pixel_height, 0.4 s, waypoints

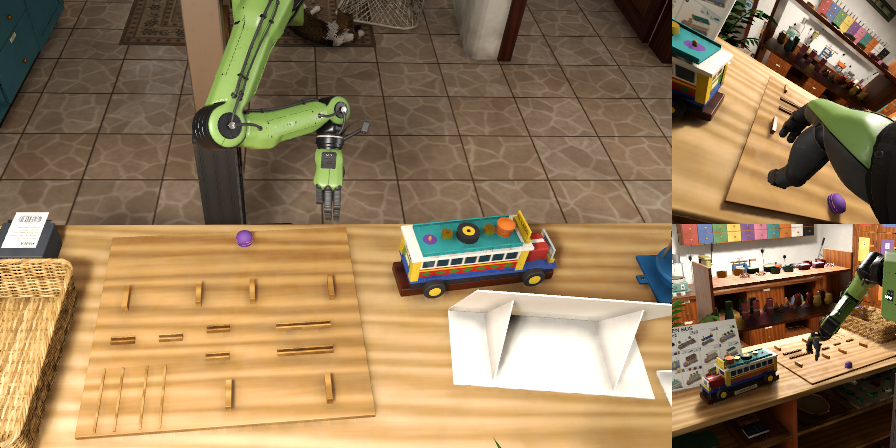R 40 1040 1073, 4 99 -11, -9 -11 -99, 53, tips 15 13 124, 23 81 126, 6 80 125, -10 40 66. Base. Camera 1172, 3 72 70, 100 -4 0

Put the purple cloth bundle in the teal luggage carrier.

R300206117503522500499t500500500i500500500m500500500r500500500 B500500500
